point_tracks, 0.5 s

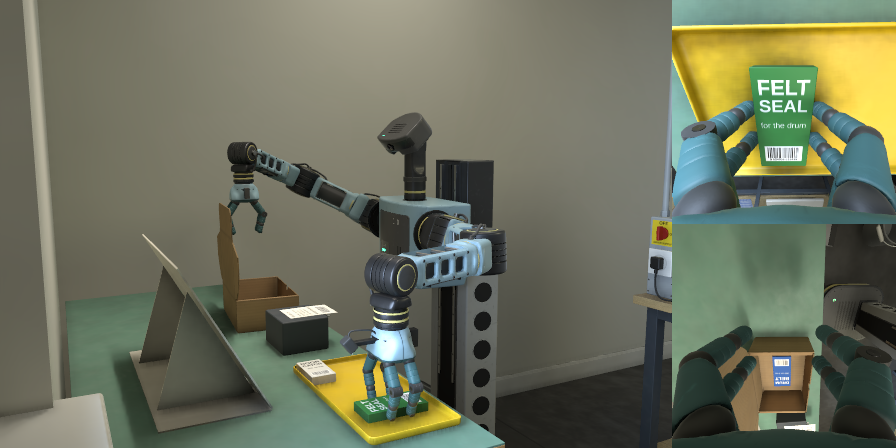R -267 13 1785, 2 99 13, 95 -6 32, 62, tips 19 -39 131, 19 39 131, -19 39 131, -19 -39 131. L 94 302 1031, 1 99 13, -40 -12 91, 52, tips 19 34 131, 19 -35 132, -19 -34 132, -19 34 131. Base. Camera 456, -1 -99 -13
0: (242.9, 186.8, 1.769)
1: (230.5, 228.4, 1.772)
2: (258.1, 226.7, 1.798)
3: (0.019, -0.039, 0.131)
4: (0.019, 0.039, 0.131)
5: (-0.019, 0.039, 0.131)
6: (-0.019, -0.039, 0.131)
10: (390.1, 332.2, 1.015)
11: (380.2, 392.5, 1.064)
12: (400.6, 408.8, 0.998)
13: (0.019, 0.034, 0.131)
14: (0.019, -0.035, 0.132)
15: (-0.019, -0.034, 0.132)
16: (-0.019, 0.034, 0.131)
base: (0.000, 0.000, 0.000)

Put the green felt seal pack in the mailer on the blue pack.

0: (242.9, 186.8, 1.769)
1: (230.4, 228.4, 1.772)
2: (258.1, 226.7, 1.798)
4: (0.019, 0.040, 0.131)
6: (-0.019, -0.040, 0.131)
10: (388.2, 309.5, 1.012)
11: (380.6, 372.6, 1.053)
12: (396.2, 384.2, 1.002)
13: (0.019, 0.025, 0.129)
14: (0.019, -0.023, 0.129)
15: (-0.019, -0.021, 0.129)
16: (-0.019, 0.020, 0.128)
